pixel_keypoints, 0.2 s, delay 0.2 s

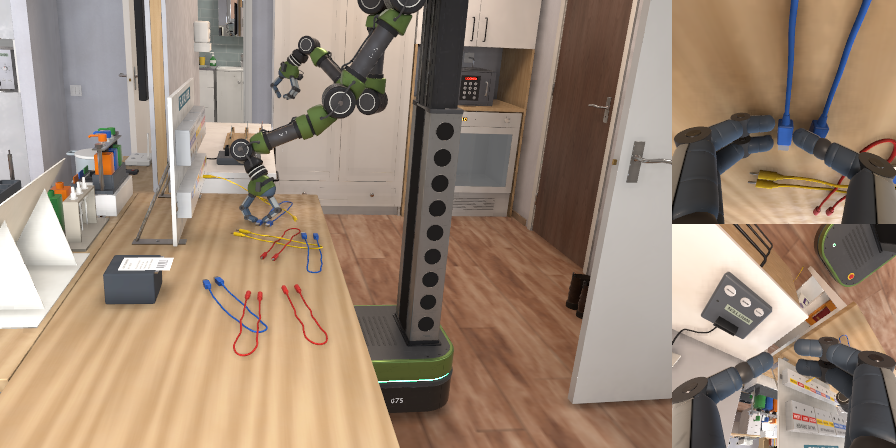R -218 -510 2492, -23 97 2, 84 21 -51, 20, tips 0 -19 129, 12 18 131, -12 19 131. L -246 -4 1967, -8 99 9, 98 10 -20, 17, tips 0 17 128, 12 -17 131, -12 -17 131. Base. Camera 1429, 5 -95 -31

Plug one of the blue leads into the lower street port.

R453269500443311499449313501t500499500i500500500m500500500 L426444501431501501417499502t500501501i500501500m500501500 B500500500
